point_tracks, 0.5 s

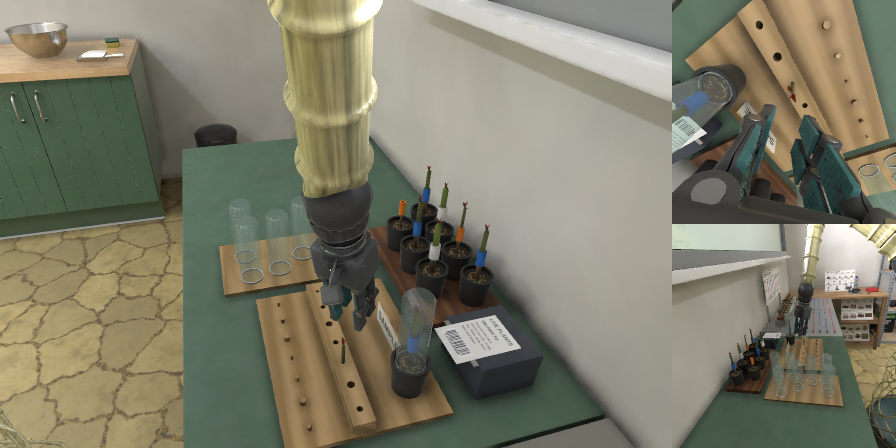R 25 130 730, 11 71 70, -85 -30 43, 30. Base. Camera 644, 1 -83 -55
0: (344.0, 255.3, 0.646)
1: (365.3, 312.1, 0.719)
2: (337.7, 300.2, 0.741)
base: (0.000, 0.000, 0.000)

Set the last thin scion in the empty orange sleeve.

0: (341.4, 260.9, 0.644)
1: (363.0, 317.8, 0.716)
2: (335.3, 305.7, 0.738)
